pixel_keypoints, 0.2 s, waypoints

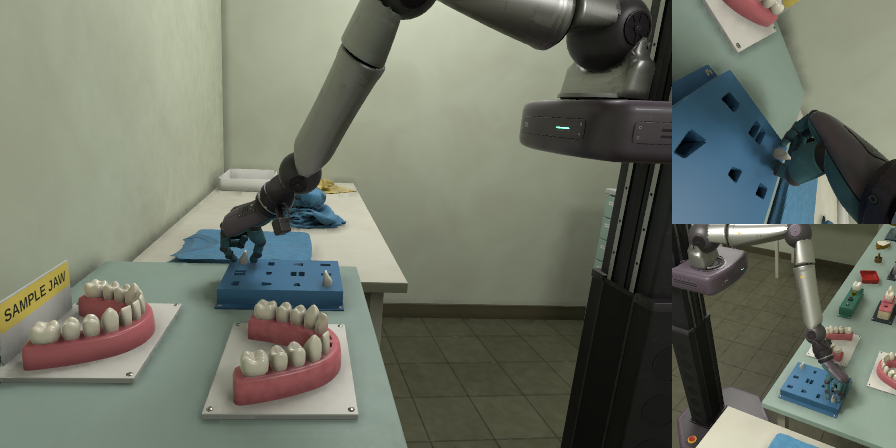R -189 68 951, -6 73 68, -100 -3 -6, 13, tips 15 27 124, 15 66 125, 6 44 74, -10 40 66, -21 39 60. Base. Camera 352, 4 -97 -24

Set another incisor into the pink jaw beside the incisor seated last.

R403483500414549500401548500t500503500i500497500m500499500r500500500l500500500 B500500500
